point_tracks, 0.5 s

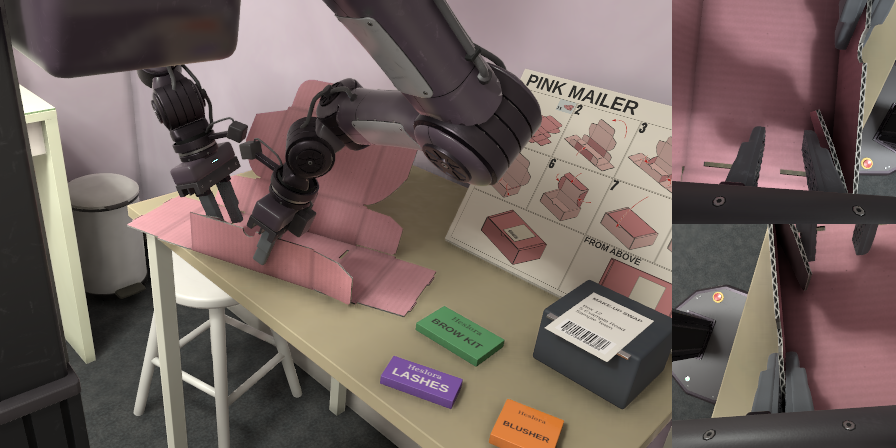R -113 46 1000, -37 73 57, 45 -40 80, 3. L -181 -5 1076, 31 88 35, -45 46 -77, 32. Base. Camera 551, 5 -88 -47
0: (288.4, 194.8, 0.931)
1: (258.8, 256.0, 0.990)
2: (266.7, 249.7, 1.009)
10: (199.4, 154.4, 1.034)
11: (218.0, 227.5, 1.055)
12: (236.1, 213.3, 1.096)
base: (0.000, 0.000, 0.000)

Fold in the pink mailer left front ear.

0: (287.9, 194.8, 0.931)
1: (258.8, 255.7, 0.992)
2: (265.9, 249.9, 1.008)
10: (189.0, 146.0, 1.061)
11: (208.6, 217.7, 1.074)
12: (224.1, 205.9, 1.118)
